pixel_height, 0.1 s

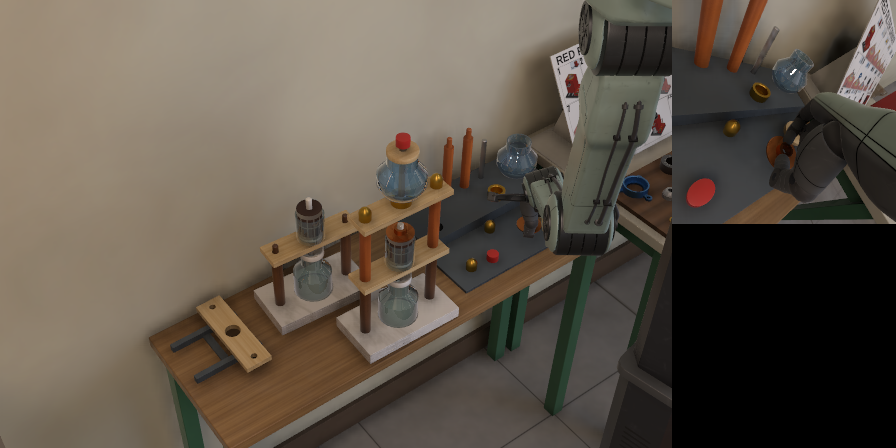R 389 1458 1553, 2 100 5, 26 -5 96, 8, tips 22 36 129, 24 74 131, 8 53 81, -13 49 73. Base. Camera 1509, -2 68 73, 100 2 0

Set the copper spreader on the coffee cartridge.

R531209093500500500492t500503499i501495498m500501497r500501498
